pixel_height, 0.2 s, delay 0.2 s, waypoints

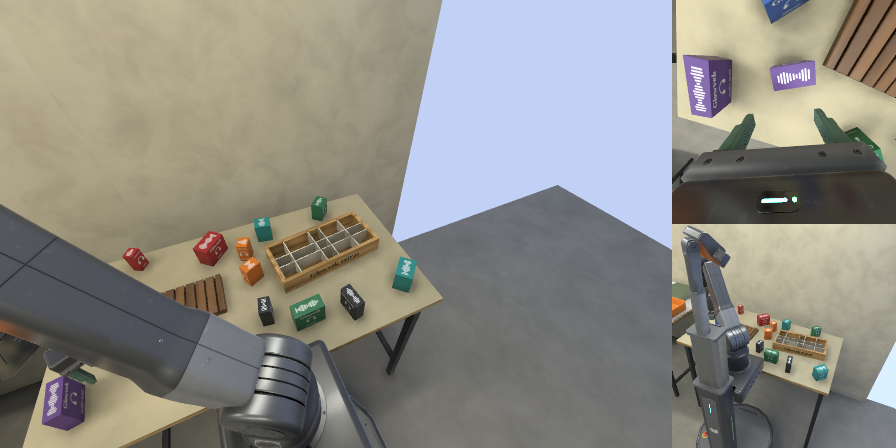R -512 657 225, 0 100 0, 63 0 77, 85. Base. Camera 769, 0 70 72, 100 0 0

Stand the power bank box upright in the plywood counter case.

R113347112500501501500 B500500500
